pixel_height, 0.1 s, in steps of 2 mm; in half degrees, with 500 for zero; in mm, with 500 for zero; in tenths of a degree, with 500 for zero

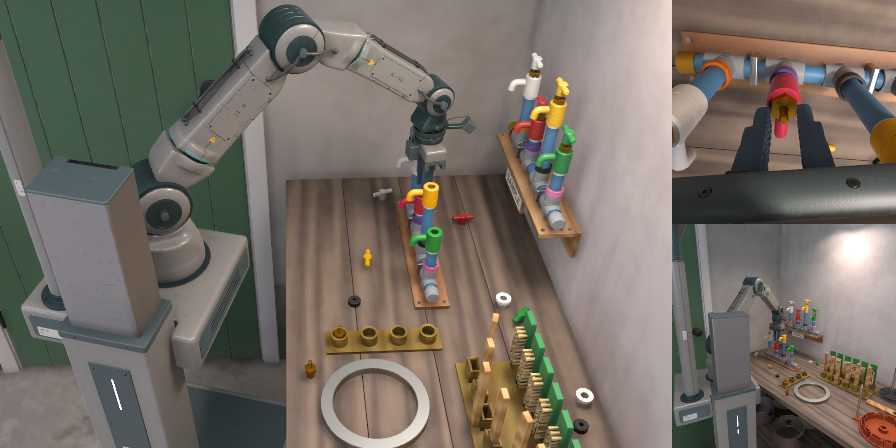R 205 965 1291, 0 100 0, 24 0 -97, 20. Base. Camera 1898, 1 64 76, 100 -1 0

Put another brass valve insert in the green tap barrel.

R423169485 B500500500
